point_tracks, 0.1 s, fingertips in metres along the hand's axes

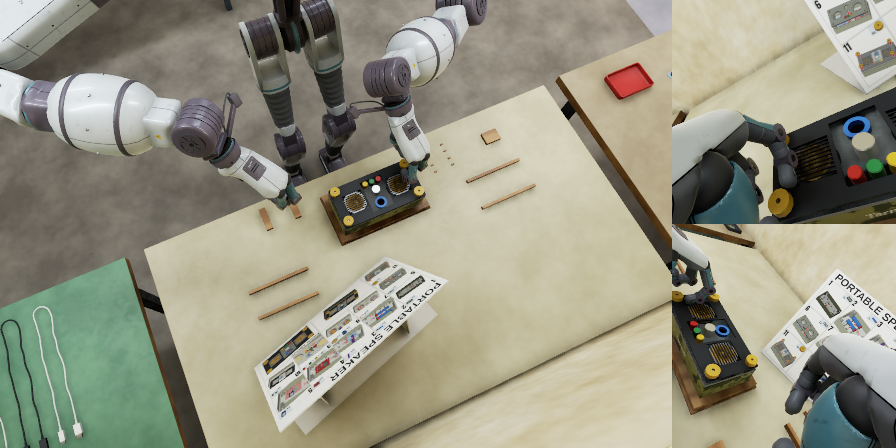R -140 -67 1068, 1 31 95, 85 50 -17, 15, tips 24 34 133, 26 83 135, 9 55 92. L 177 -153 1217, 4 32 95, -63 -73 27, 7, tips 10 -38 132, 41 -76 135, 9 -55 90. Base. Camera 1185, -1 -31 -95
0: (264.5, 171.1, 0.953)
1: (266.2, 189.2, 1.071)
2: (279.0, 196.8, 1.065)
3 thumb: (0.024, 0.034, 0.133)
4 index: (0.026, 0.083, 0.135)
5 middle: (0.009, 0.055, 0.092)
10: (409.2, 140.7, 1.103)
11: (400.6, 159.7, 1.221)
12: (407.6, 167.0, 1.213)
13 thumb: (0.010, -0.038, 0.132)
14 index: (0.041, -0.076, 0.135)
15 middle: (0.009, -0.055, 0.090)
base: (0.000, 0.000, 0.000)

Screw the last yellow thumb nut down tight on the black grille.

0: (264.4, 171.1, 0.953)
1: (266.2, 189.2, 1.070)
2: (278.8, 196.7, 1.064)
3 thumb: (0.024, 0.033, 0.133)
10: (409.1, 140.7, 1.103)
11: (399.6, 158.8, 1.221)
12: (408.4, 167.9, 1.212)
13 thumb: (0.026, -0.034, 0.132)
14 index: (0.027, -0.082, 0.135)
